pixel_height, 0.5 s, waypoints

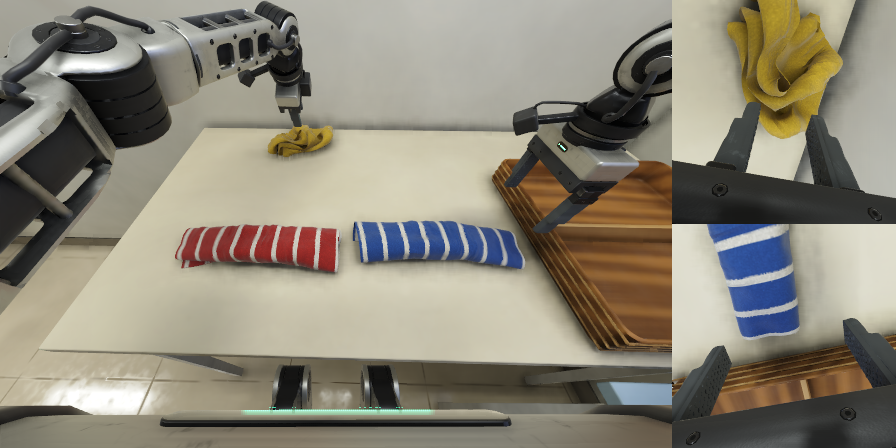R 331 279 270, 0 100 1, 3 -1 100, 96. L -100 280 590, 1 89 45, 3 -45 89, 40. Base. Head 0 52. Camera 400, 0 78 62, 100 0 0

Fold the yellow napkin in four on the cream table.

R527201122 L297119100500500500495
